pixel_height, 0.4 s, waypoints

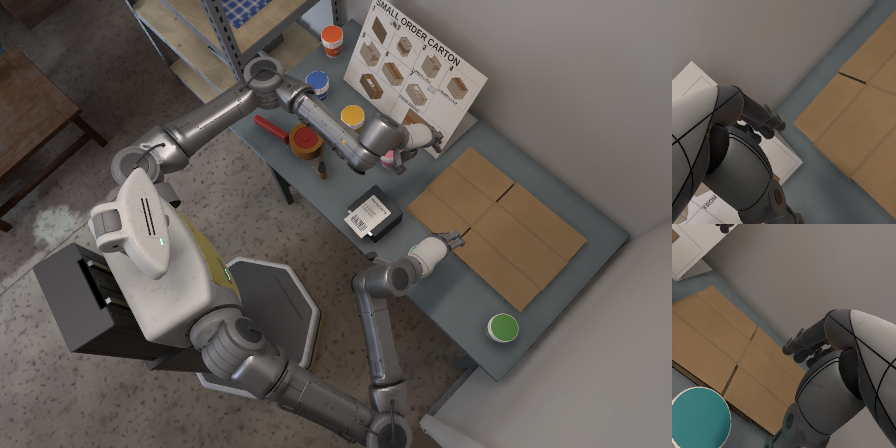R 173 1204 312, 34 94 6, 68 -29 68, 104, tips 9 -10 133, 25 112 135, 6 113 135, -11 113 131. L 136 1181 579, 0 100 0, -89 0 -46, 104, tips 9 10 133, 25 -112 135, 6 -113 135, -11 -113 131. Base. Camera 1374, -7 95 32, 100 7 0

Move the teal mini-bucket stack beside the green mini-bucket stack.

R425248156507512524500t500500500i500500500m500500500r500500500 L416156193t500500500m500500500 B500500500
